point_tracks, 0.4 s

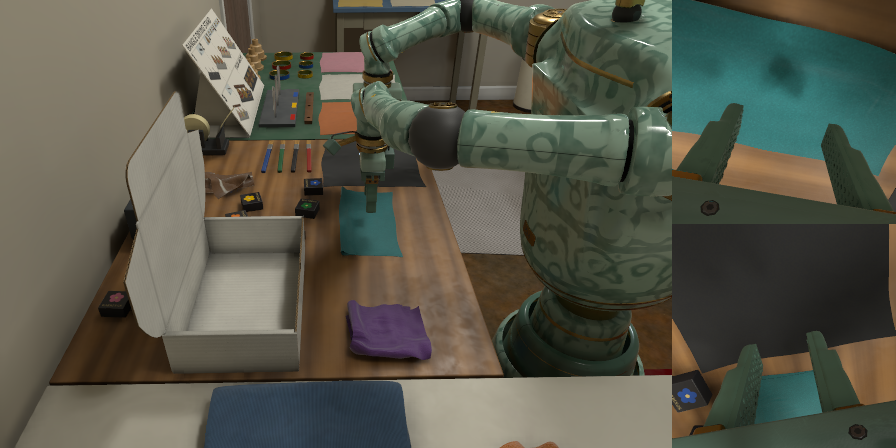R 95 -218 1258, 0 82 57, 100 0 0, 35. L 73 -55 1112, 1 82 57, 0 -57 82, 60. Base. Camera 648, 0 -82 -57
0: (376.4, 85.0, 1.189)
1: (363.0, 133.1, 1.258)
2: (385.6, 133.0, 1.258)
10: (371.0, 146.4, 1.044)
11: (368.1, 187.7, 1.145)
12: (370.3, 207.3, 1.079)
base: (0.000, 0.000, 0.000)

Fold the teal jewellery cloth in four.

0: (376.3, 85.0, 1.189)
1: (362.9, 133.1, 1.258)
2: (385.5, 133.1, 1.258)
10: (364.7, 161.2, 1.064)
11: (362.3, 200.5, 1.165)
12: (364.1, 220.5, 1.099)
